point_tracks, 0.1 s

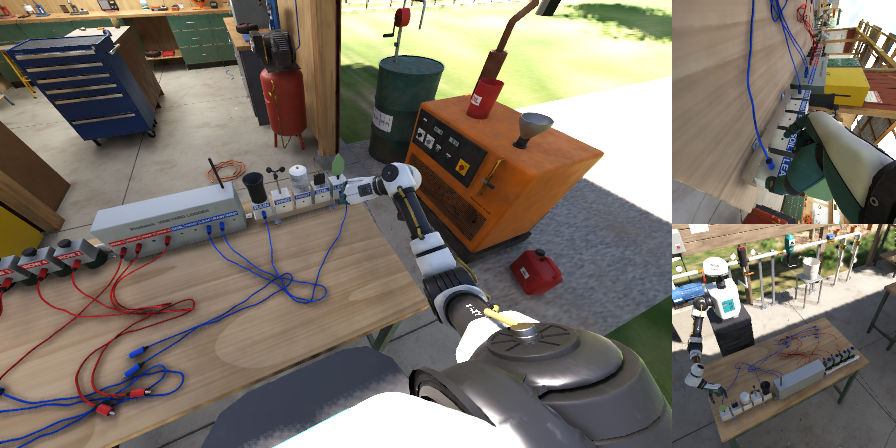R 45 -93 800, -27 -7 96, -93 29 -24, 46, tips 15 6 124, 15 88 125, 7 44 74, -10 40 66, -21 39 59. Base. Head -22 48. Camera 635, 0 -66 -75
0: (361.1, 194.5, 0.684)
1: (356.4, 193.8, 0.808)
2: (339.1, 198.7, 0.792)
3: (0.015, 0.006, 0.124)
4: (0.015, 0.088, 0.125)
5: (0.007, 0.044, 0.074)
6: (-0.010, 0.040, 0.066)
7: (-0.021, 0.039, 0.059)
base: (0.000, 0.000, 0.000)
head: (-0.383, 0.838)

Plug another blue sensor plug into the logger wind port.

0: (364.3, 196.5, 0.668)
1: (356.7, 196.2, 0.789)
2: (343.6, 199.9, 0.777)
3: (0.015, 0.019, 0.124)
4: (0.015, 0.076, 0.125)
7: (-0.021, 0.039, 0.060)
